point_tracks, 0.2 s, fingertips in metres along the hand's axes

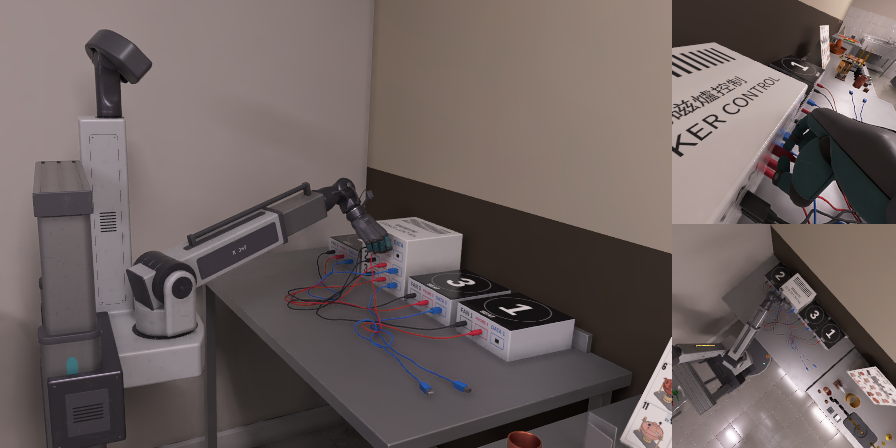R 142 92 1994, 24 84 48, 58 27 -77, 0, tips 16 37 104, 19 57 102, 7 32 70, -8 29 64, -17 31 56. Base. Camera 683, 3 -97 -24
0: (372.7, 220.0, 1.937)
1: (378.9, 252.0, 2.002)
2: (383.0, 254.0, 1.987)
3 thumb: (0.016, 0.037, 0.104)
4 index: (0.019, 0.057, 0.102)
5 middle: (0.007, 0.032, 0.070)
6 ring: (-0.008, 0.029, 0.064)
7 little: (-0.017, 0.031, 0.056)
base: (0.000, 0.000, 0.000)

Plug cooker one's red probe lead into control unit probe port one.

0: (372.8, 220.2, 1.938)
1: (378.7, 252.2, 2.003)
2: (382.9, 254.2, 1.987)
3 thumb: (0.016, 0.040, 0.103)
4 index: (0.020, 0.055, 0.101)
7 little: (-0.016, 0.031, 0.057)
